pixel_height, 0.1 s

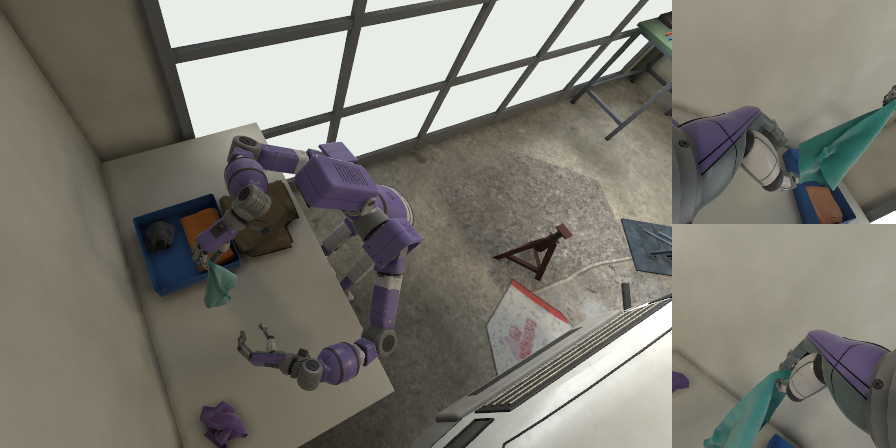R -205 1021 395, -24 92 -30, -74 -37 -56, 0, tips 16 44 122, 22 55 125, 4 54 125, -13 51 122. L -81 1218 252, -44 25 86, 89 0 45, 44, tips 15 -17 124, 21 -76 126, 4 -76 125, -13 -77 122. Base. Camera 1469, 13 87 47, 99 -15 0

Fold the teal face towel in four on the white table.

R208262448t502518492i498486494m500496498r500500500 L252331251500500500501t500500500i500500500m500500500r500500500 B500500500
